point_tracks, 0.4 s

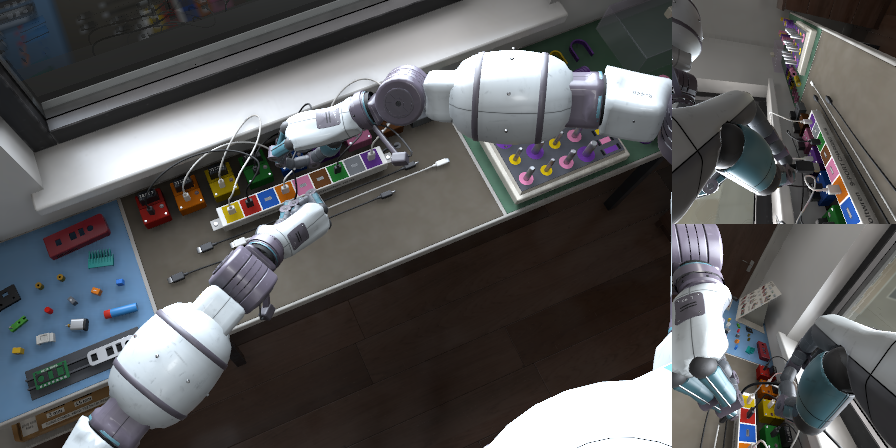R -79 -110 1190, -38 39 84, -92 -6 -39, 0, tips 24 51 134, 28 67 136, 9 56 79. L -75 -38 1238, -19 -43 88, -91 40 0, 0, tips 22 -45 154, 25 -66 155, 9 -55 86. Base. Camera 1299, 0 -37 -93
0: (314.9, 129.2, 1.090)
1: (296.7, 163.2, 1.194)
2: (286.3, 162.2, 1.186)
3: (0.024, 0.051, 0.134)
4: (0.028, 0.067, 0.136)
5: (0.009, 0.056, 0.079)
10: (305.0, 231.4, 1.132)
11: (290.8, 205.3, 1.238)
12: (300.4, 201.1, 1.238)
13: (0.022, -0.045, 0.154)
14: (0.025, -0.066, 0.155)
15: (0.009, -0.055, 0.086)
base: (0.000, 0.000, 0.000)

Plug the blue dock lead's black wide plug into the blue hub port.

0: (283.3, 113.8, 1.158)
1: (266.1, 150.5, 1.258)
2: (256.5, 150.7, 1.248)
3: (0.025, 0.062, 0.128)
4: (0.029, 0.056, 0.130)
5: (0.008, 0.056, 0.079)
10: (273.7, 215.2, 1.180)
11: (263.7, 190.3, 1.285)
12: (273.1, 186.3, 1.285)
13: (0.022, -0.051, 0.152)
14: (0.026, -0.059, 0.153)
15: (0.009, -0.055, 0.084)
